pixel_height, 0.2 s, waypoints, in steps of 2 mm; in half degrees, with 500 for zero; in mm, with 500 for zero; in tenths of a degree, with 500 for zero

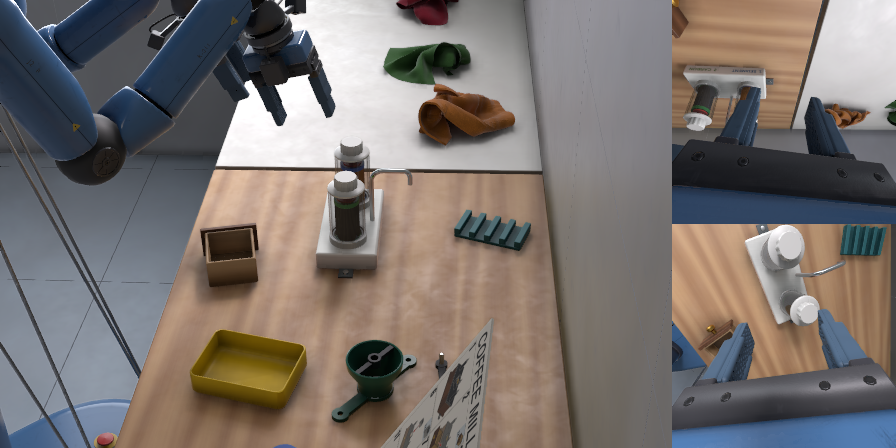R -83 787 1453, 30 95 5, 93 -27 -24, 71. L -189 819 1614, 42 91 1, 19 -10 98, 50. Base. Camera 1831, -2 57 82, 100 4 0

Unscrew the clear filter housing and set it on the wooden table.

R326109513504530518500 L243088503519542501490 B500500500
